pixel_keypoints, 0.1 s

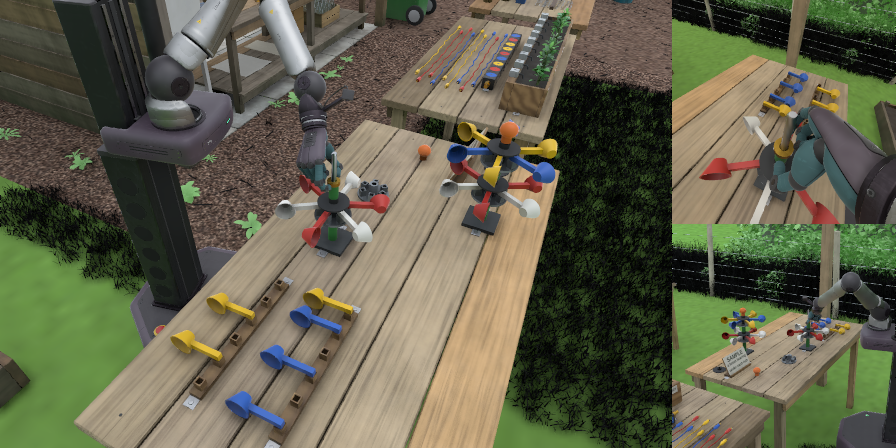R -4 -93 1072, 42 79 45, -37 60 -71, 29, tips 15 16 108, 17 75 108, 6 44 67, -10 41 59, -22 40 54. Base. Camera 827, 2 -75 -66

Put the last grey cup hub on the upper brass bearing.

R475375500502431502492450498t500500499i499503500m500500506r500498503l500499501 B500500500
